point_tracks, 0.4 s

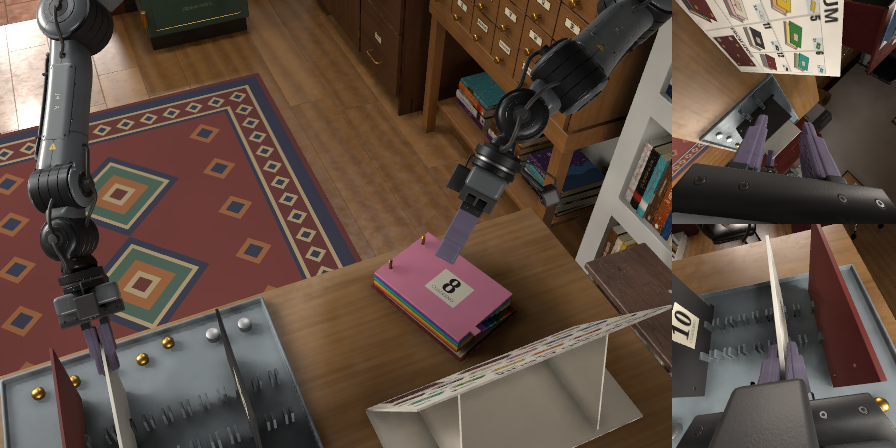R -360 220 1100, 29 96 -1, -93 28 -24, 9. L 159 37 984, -45 88 17, -21 8 -98, 40. Base. Camera 1081, -2 -68 -73
0: (84.9, 290.0, 1.101)
1: (116.0, 359.9, 1.104)
2: (97.4, 365.9, 1.097)
10: (489.1, 173.4, 0.964)
11: (446.7, 251.7, 0.955)
12: (448.7, 246.8, 1.013)
base: (0.000, 0.000, 0.000)

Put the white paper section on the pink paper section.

0: (77.6, 274.0, 1.071)
1: (106.7, 346.8, 1.073)
2: (93.5, 351.0, 1.068)
10: (489.0, 173.9, 0.965)
11: (446.7, 252.2, 0.955)
12: (448.7, 247.3, 1.014)
